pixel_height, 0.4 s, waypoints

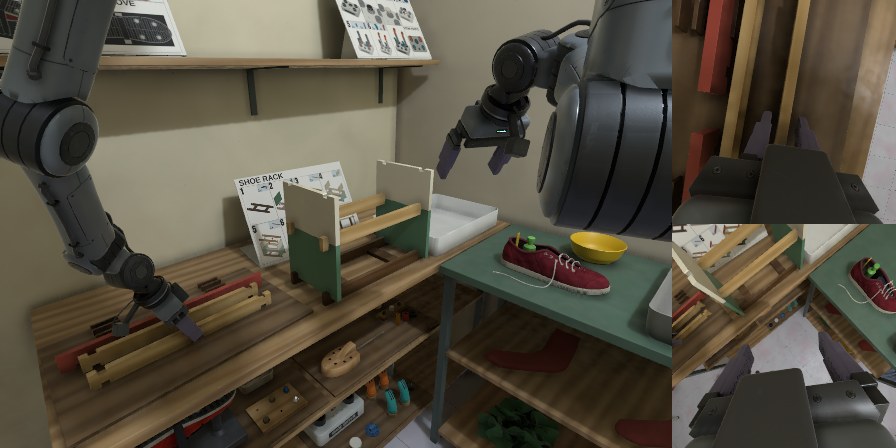R 240 159 668, -11 83 55, 98 0 20, 94. L -346 525 695, 31 90 30, 69 0 -73, 36. Base. Camera 565, -1 37 93, 100 3 0

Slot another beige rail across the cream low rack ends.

R468166405 L190328041500500500464 B500500500
